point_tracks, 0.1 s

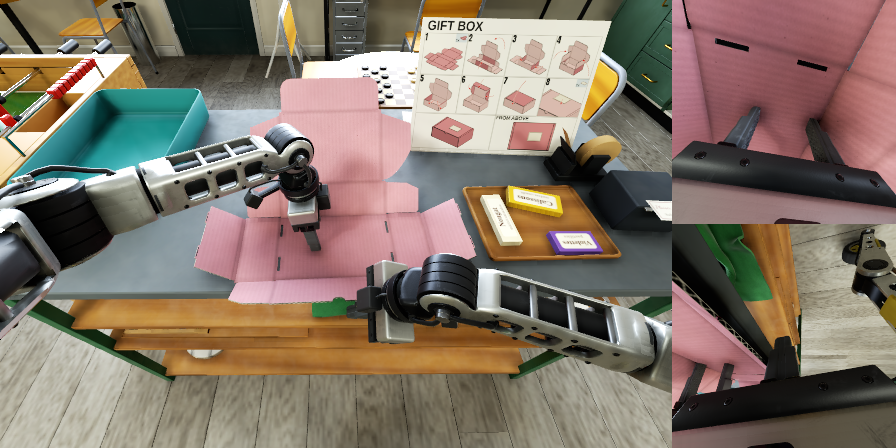R 32 152 516, -47 38 79, -1 90 -44, 0. L -43 14 615, 14 61 78, -4 -78 62, 65. Base. Head 0 52. Camera 1346, 0 -62 -78
0: (398.0, 298.2, 0.421)
1: (353.7, 305.0, 0.521)
2: (353.8, 316.8, 0.512)
10: (300.8, 188.9, 0.522)
11: (314.0, 213.9, 0.642)
12: (314.1, 246.8, 0.589)
base: (0.000, 0.000, 0.000)
head: (0.000, 0.901)

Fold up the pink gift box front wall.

0: (396.7, 270.7, 0.422)
1: (352.5, 286.3, 0.519)
2: (352.8, 297.8, 0.510)
10: (300.6, 193.3, 0.529)
11: (313.9, 217.6, 0.649)
12: (313.6, 250.3, 0.595)
